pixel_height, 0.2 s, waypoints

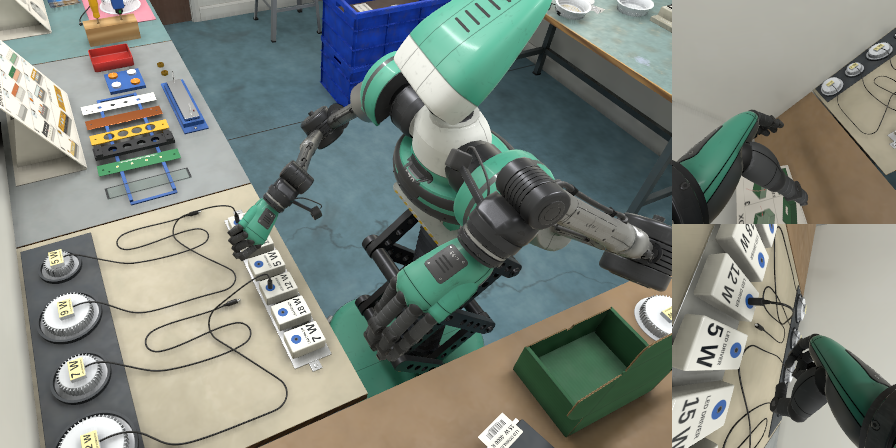R -194 992 868, -72 68 9, -12 2 -99, 14, tips 18 26 106, 17 68 107, 7 44 74, -10 40 66, -22 39 60. L 125 583 395, 0 100 0, 90 0 43, 96, tips 15 12 123, 21 -106 124, 4 -106 125, -13 -107 122, -28 -104 102. Base. Camera 1089, 3 72 69, 100 -5 0

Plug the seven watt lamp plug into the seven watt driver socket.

R233250096498495480500t500500501i500501500m500500500r500500500l500500500 B500500500
